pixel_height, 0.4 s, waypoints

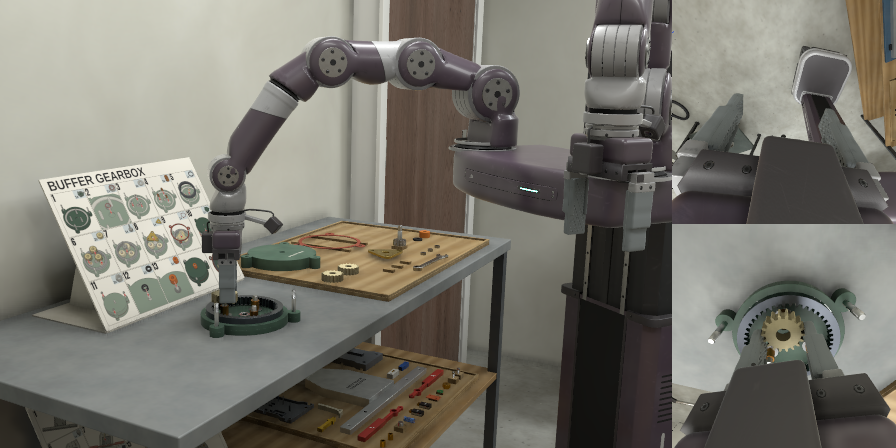R -195 425 1424, 0 100 0, -7 0 100, 47. L 342 209 984, 0 100 0, -42 0 91, 94. Base. Camera 483, 0 20 98, 100 -1 0

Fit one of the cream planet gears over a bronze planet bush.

R227296047500500500490 L602232274500500500500 B500500500
